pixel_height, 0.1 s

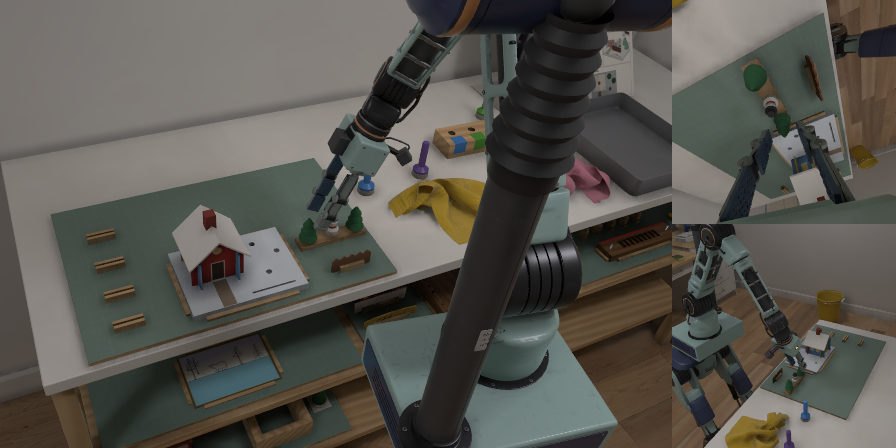R 39 790 935, -39 92 -11, 27 -1 -96, 44. Base. Camera 884, 6 66 75, 100 -8 0

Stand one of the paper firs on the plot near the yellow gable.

R314219071501500499500 B500500500
